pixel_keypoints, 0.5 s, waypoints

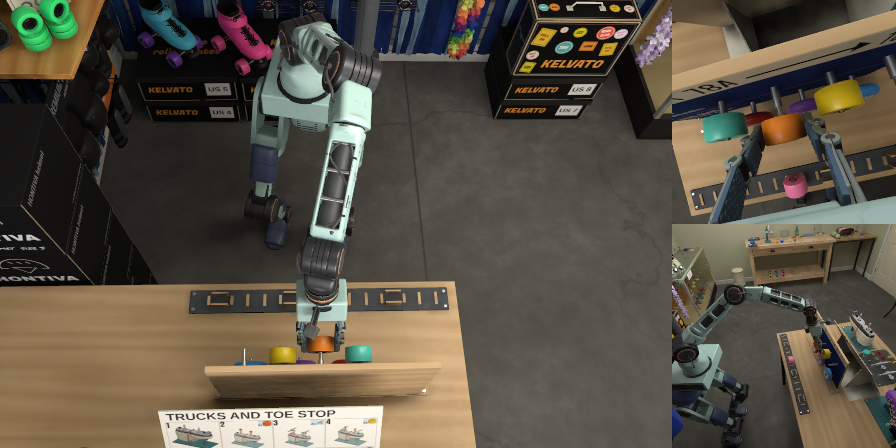R -33 248 1226, -3 67 74, -100 1 -5, 55. Base. Camera 1400, 4 -46 -89

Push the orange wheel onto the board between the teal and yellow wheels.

R484636497498683497469684497
